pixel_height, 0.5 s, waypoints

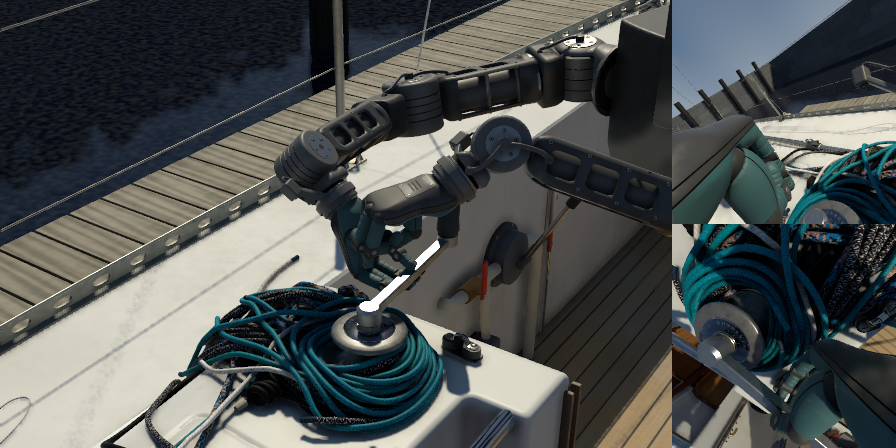R 86 718 1209, 80 4 -60, -5 100 1, 11, tips 16 35 123, 21 62 125, 4 60 124, -13 58 122. L 32 650 1123, -34 94 -3, 88 33 33, 0, tips 21 -44 80, 17 -48 124, 6 -44 74, -10 -40 66. Base. Camera 1056, -1 47 88, 100 2 0

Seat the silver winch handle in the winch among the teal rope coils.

R384260342500500500540t500477500i500518500m500519500r500522500 L385238434t500500500i500501501m500500500r500500501 B500500500
